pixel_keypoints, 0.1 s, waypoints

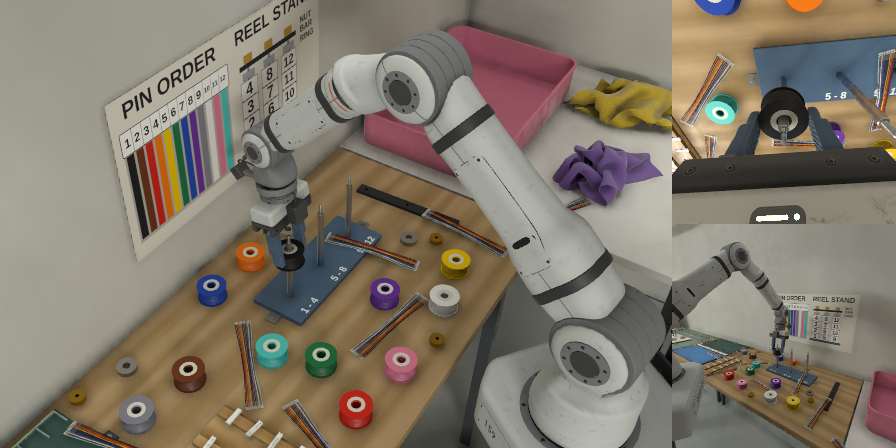R -83 46 1429, 12 80 59, 54 -55 63, 54. Base. Camera 1896, 1 -75 -66

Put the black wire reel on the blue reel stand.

R427472528442572516464539513 B501500500
